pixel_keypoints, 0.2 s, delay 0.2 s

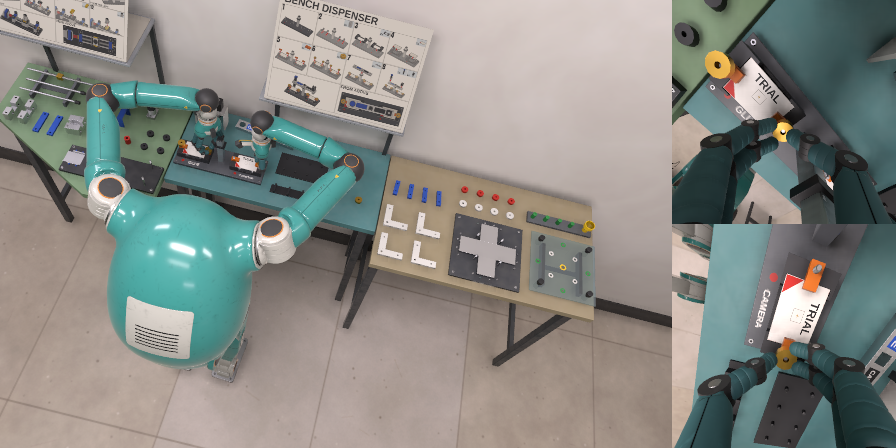R -257 -208 1915, -14 42 89, -15 -90 41, 13, tips 0 -16 144, 12 14 146, -12 15 146. L -432 -259 1908, -17 50 85, 82 -41 40, 8, tips 0 11 142, 12 -15 146, -12 -13 145. Base. Camera 2462, 13 -47 -87

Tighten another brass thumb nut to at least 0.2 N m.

R425377500424411502426403499t500527485i500477490m500477489 L372351502377380505368391499t500513504i500496501m500492501 B500500500
